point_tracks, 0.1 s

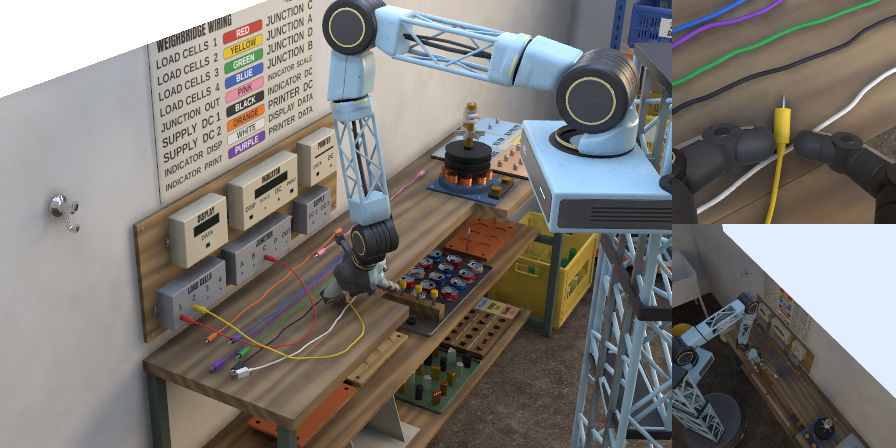R 26 175 2365, -21 52 83, 86 -31 41, 12, tips 0 -18 158, 30 122 159, 0 17 160, -30 122 159. Base. Camera 2041, 1 -89 -45
0: (357.2, 271.6, 2.266)
1: (340.0, 297.7, 2.359)
2: (351.4, 293.1, 2.372)
3: (0.000, -0.018, 0.158)
4: (0.030, 0.122, 0.159)
5: (0.000, 0.017, 0.160)
6: (-0.030, 0.122, 0.159)
base: (0.000, 0.000, 0.000)

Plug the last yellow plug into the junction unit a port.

0: (357.0, 274.1, 2.269)
1: (339.8, 300.1, 2.362)
2: (351.2, 295.5, 2.375)
4: (0.030, 0.126, 0.156)
5: (0.000, 0.018, 0.160)
6: (-0.030, 0.125, 0.156)
base: (0.000, 0.000, -0.001)
